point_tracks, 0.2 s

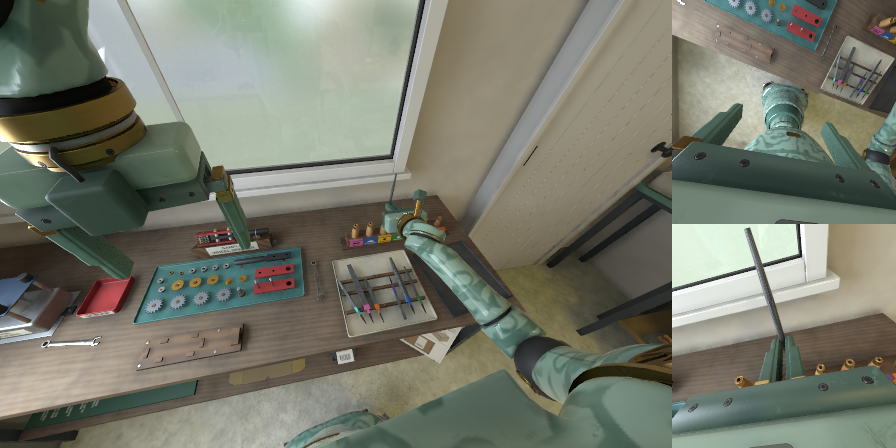R 173 -55 705, -16 -45 88, 98 -13 11, 6. L -162 28 239, 1 68 73, 95 -23 21, 110. Base. Camera 1349, 0 -69 -73
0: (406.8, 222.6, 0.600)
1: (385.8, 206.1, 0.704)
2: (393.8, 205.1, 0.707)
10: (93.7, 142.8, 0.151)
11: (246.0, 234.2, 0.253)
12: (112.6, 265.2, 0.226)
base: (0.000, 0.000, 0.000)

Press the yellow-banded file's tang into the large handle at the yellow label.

0: (405.7, 226.1, 0.609)
1: (386.1, 209.2, 0.713)
2: (392.1, 208.4, 0.716)
